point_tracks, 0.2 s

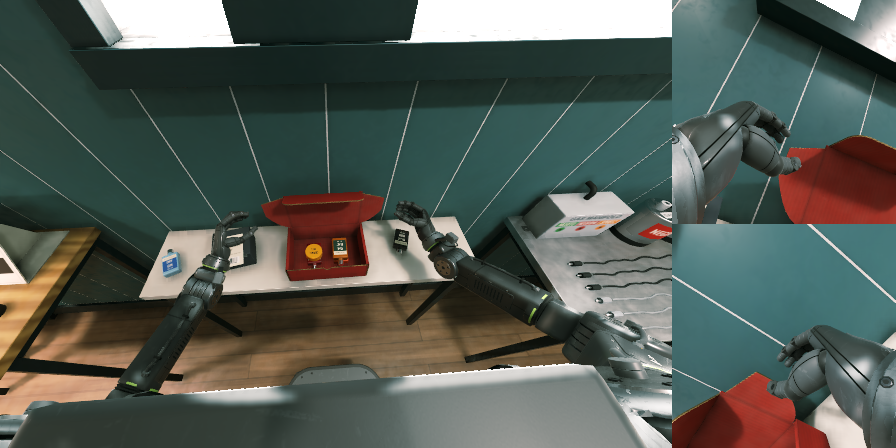R 190 -43 666, -90 -41 13, 40 -69 60, 30, tips 13 18 105, 18 60 106, 3 61 105, -10 61 102, -23 62 92. L -234 -5 603, 75 -48 45, 52 85 5, 30, tips 12 -18 105, 18 -60 105, 4 -60 105, -11 -61 102, -23 -63 91. Base. Head -4 53. Camera 1491, 0 -60 -80
0: (437.8, 225.2, 0.650)
1: (397.1, 213.9, 0.651)
2: (400.9, 203.1, 0.681)
3: (0.013, 0.018, 0.105)
4: (0.018, 0.060, 0.106)
5: (0.003, 0.061, 0.105)
6: (-0.010, 0.061, 0.102)
7: (-0.023, 0.062, 0.092)
10: (202.8, 244.5, 0.549)
11: (253.1, 229.1, 0.605)
12: (243.2, 213.2, 0.602)
13: (0.012, -0.018, 0.105)
14: (0.018, -0.060, 0.105)
15: (0.004, -0.060, 0.105)
16: (-0.011, -0.061, 0.102)
17: (-0.023, -0.063, 0.091)
base: (0.000, 0.000, 0.000)
head: (-0.063, 0.930)

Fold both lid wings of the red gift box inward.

0: (434.0, 222.0, 0.657)
1: (393.7, 210.9, 0.657)
2: (397.7, 200.3, 0.687)
7: (-0.023, 0.063, 0.092)
10: (198.9, 237.5, 0.579)
11: (247.5, 223.2, 0.617)
12: (238.8, 208.9, 0.626)
13: (0.012, -0.017, 0.104)
16: (-0.010, -0.061, 0.102)
head: (-0.064, 0.927)
